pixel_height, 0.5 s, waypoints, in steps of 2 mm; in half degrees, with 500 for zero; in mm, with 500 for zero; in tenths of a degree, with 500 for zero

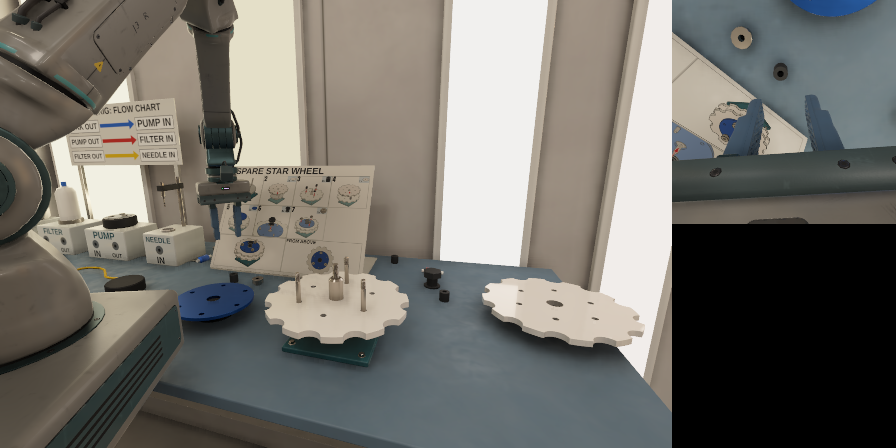R -259 189 750, 0 100 0, -87 -1 -50, 37. Base. Camera 1172, -1 23 97, 100 2 0

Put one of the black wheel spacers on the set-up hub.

R230261456501500499500 B500500500
